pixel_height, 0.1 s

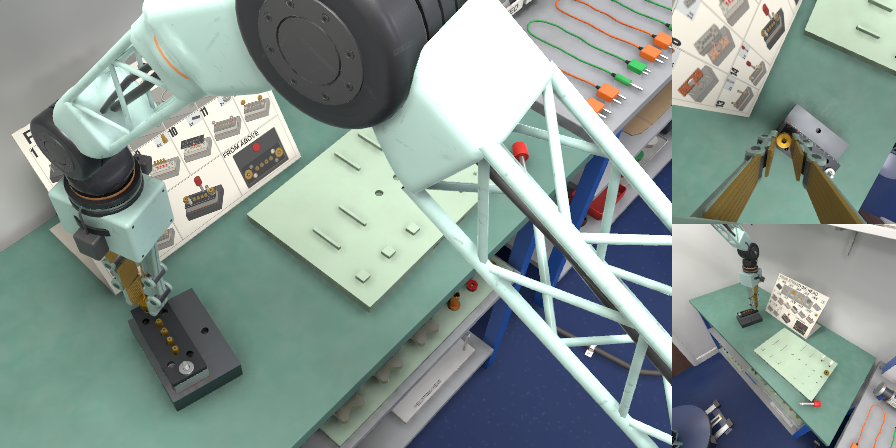R -275 932 591, 0 100 0, 90 1 -44, 27. Camera 1041, 0 79 61, 100 0 0

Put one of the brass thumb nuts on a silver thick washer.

R144293107500517500473
